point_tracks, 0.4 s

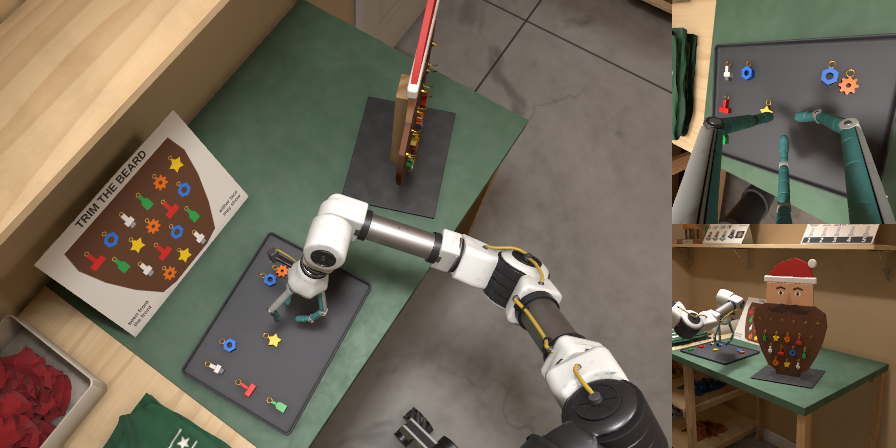R -103 191 1380, -30 54 78, 76 -36 54, 37, tips 0 -25 199, 22 13 200, -22 12 199. Base. Camera 1415, -3 -38 -93
0: (302.0, 285.6, 1.286)
1: (276.7, 317.1, 1.365)
2: (298.0, 305.6, 1.396)
3: (0.000, -0.025, 0.199)
4: (0.022, 0.013, 0.200)
5: (-0.022, 0.012, 0.199)
base: (0.000, 0.000, 0.000)

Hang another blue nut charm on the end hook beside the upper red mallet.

0: (236.4, 310.9, 1.272)
1: (229.3, 335.6, 1.371)
2: (253.4, 323.4, 1.386)
